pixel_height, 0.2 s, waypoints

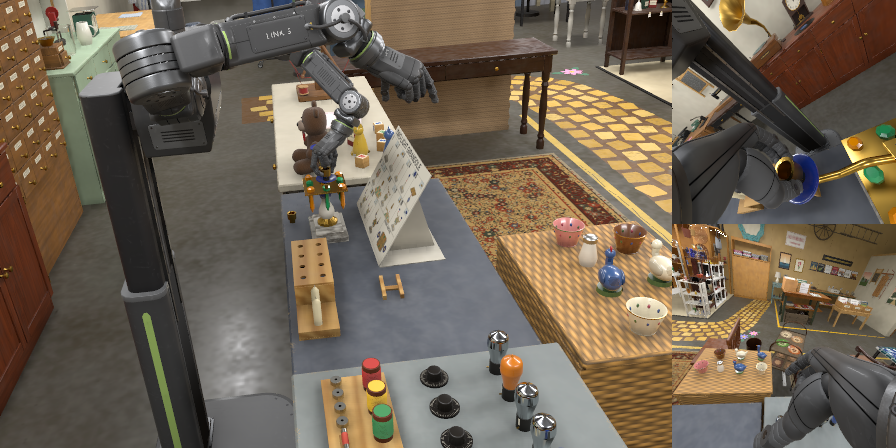R 108 338 1121, 17 88 45, 94 0 -35, 53, tips 12 -5 104, 12 84 105, 5 37 62, -8 34 55, -18 33 50. L -76 705 1685, 1 100 -1, 90 0 44, 21, tips 15 -22 104, 20 -56 105, 6 -56 104, -9 -35 47, -18 -35 42. Base. Camera 961, -3 46 89, 100 7 0

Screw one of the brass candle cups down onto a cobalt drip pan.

R409096623500500500501t499499500i499499500m500500499l500501499 L324170257502624500485t500471488i498514495m500511495r500499500l501501501 B500499500
